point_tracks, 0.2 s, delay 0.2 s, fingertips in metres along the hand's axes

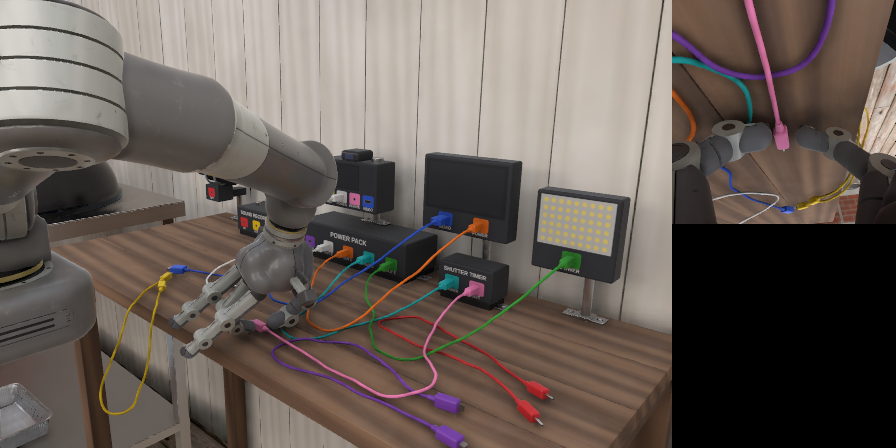R -120 165 886, -25 83 49, -85 6 -53, 21, tips 0 -23 158, 30 124 157, 0 21 160, -30 125 157. Base. Camera 392, 0 -97 -25
0: (274.5, 266.8, 0.826)
1: (271.3, 324.9, 0.896)
2: (247.6, 329.0, 0.875)
3 thumb: (0.000, -0.023, 0.158)
4 index: (0.030, 0.124, 0.157)
5 middle: (0.000, 0.021, 0.160)
6 ring: (-0.030, 0.125, 0.157)
base: (0.000, 0.000, 0.000)

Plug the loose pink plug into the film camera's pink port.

0: (278.6, 268.1, 0.829)
1: (272.7, 326.2, 0.898)
2: (250.0, 331.2, 0.874)
3 thumb: (0.000, -0.024, 0.158)
